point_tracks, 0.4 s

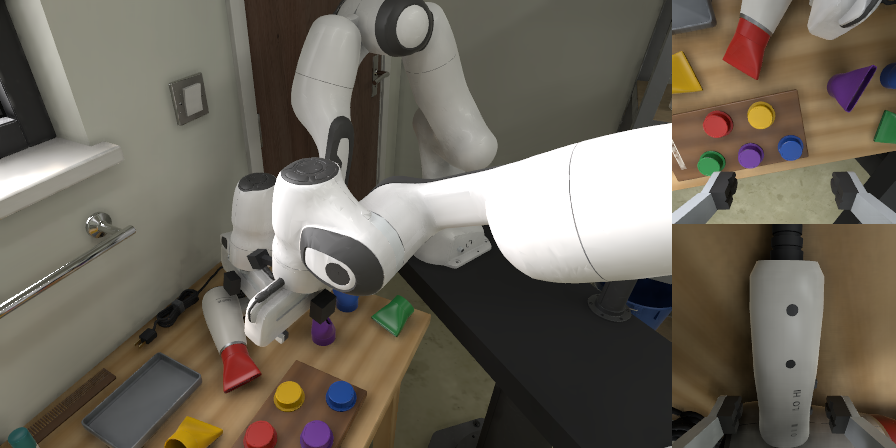R -187 167 948, -15 88 45, 60 45 -67, 64. L -56 148 706, -9 75 65, 64 -46 62, 72. Camera 702, -1 -83 -56
0: (251.2, 253.8, 0.894)
1: (238.7, 290.7, 0.976)
2: (257.0, 312.8, 0.920)
10: (302.8, 263.9, 0.628)
11: (318.7, 299.8, 0.735)
12: (278.9, 334.2, 0.677)

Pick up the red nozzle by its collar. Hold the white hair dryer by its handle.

0: (253.2, 224.4, 0.863)
1: (240.1, 265.1, 0.945)
2: (259.1, 286.3, 0.890)
